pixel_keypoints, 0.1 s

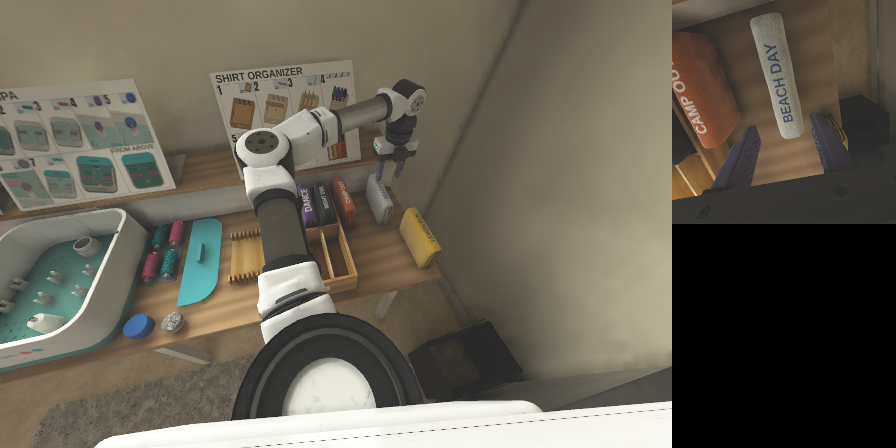R 162 -153 695, -1 62 78, 98 -17 15, 50. Base. Camera 643, 0 -62 -78

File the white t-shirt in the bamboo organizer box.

R554384565537435557557431556 B500500500
